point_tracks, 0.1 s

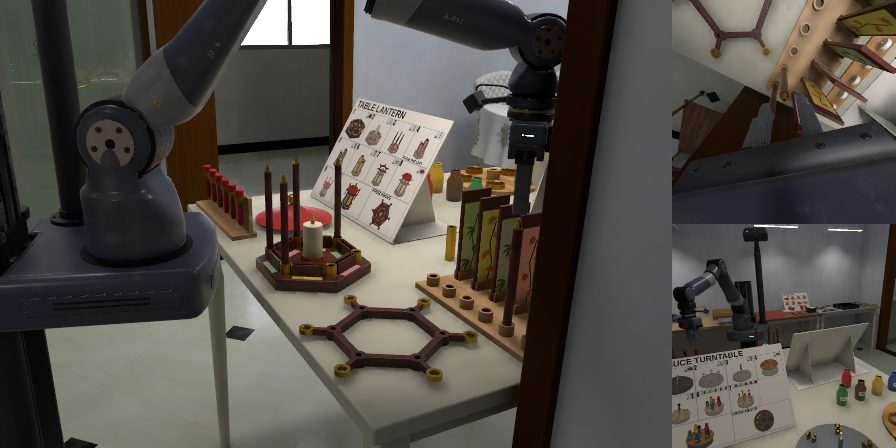R 268 -33 872, -1 94 33, 32 -31 89, 33. Base. Camera 483, 1 -94 -33
0: (528.7, 117.3, 0.832)
1: (518.5, 205.3, 0.848)
2: (520.2, 195.2, 0.896)
base: (0.000, 0.000, 0.000)

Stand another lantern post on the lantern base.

0: (528.3, 120.1, 0.833)
1: (518.1, 207.9, 0.849)
2: (519.9, 197.7, 0.897)
